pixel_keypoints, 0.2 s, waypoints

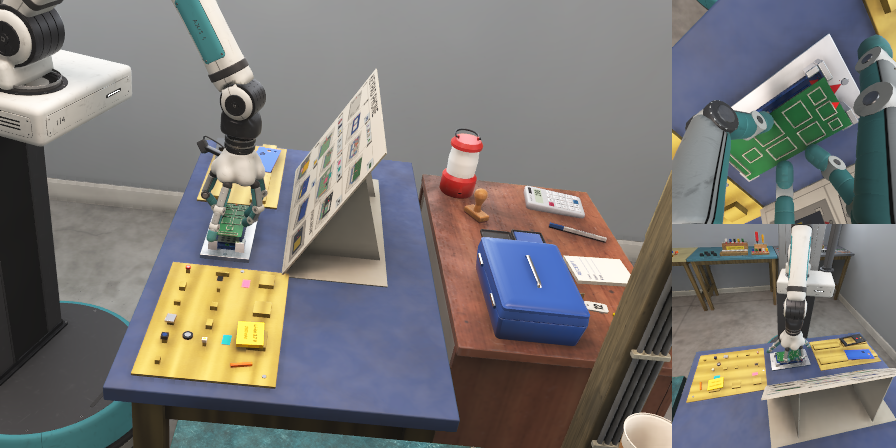R -207 -19 1439, -13 85 51, 99 12 6, 43, tips 0 -30 146, 96 -31 142, 17 24 146, -17 24 146, -100 -33 140. Base. Camera 786, 12 -85 -51

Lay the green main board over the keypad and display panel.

R403408500387484500411488500t500513494i500500500m493490495r506490496l500500500 B500500500
